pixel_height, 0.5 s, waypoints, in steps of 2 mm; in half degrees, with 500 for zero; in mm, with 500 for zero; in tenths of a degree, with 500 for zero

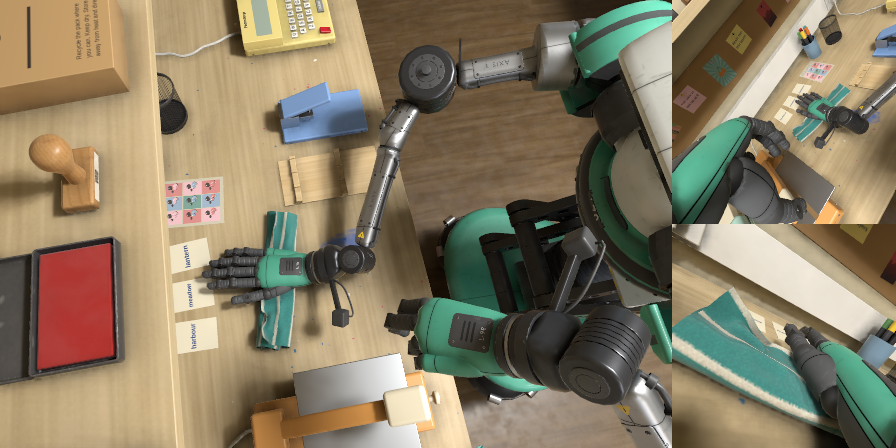R -150 932 201, -50 85 -15, -87 -49 8, 30, tips 54 104 74, 26 143 97, 5 154 102, -17 145 97, -40 123 85. L 122 604 84, 0 100 0, 96 0 -28, 60, tips 15 -9 124, 24 -84 125, 6 -84 125, -10 -41 66, -21 -39 59. Base. Camera 1651, 0 94 35, 100 0 0

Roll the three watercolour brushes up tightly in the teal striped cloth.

R267293359500500501501t502499500i500500500m500500500r500500500l500500500 L434331523500500500501t500500500i500500500m500500500r500500500l500500500 B500500500
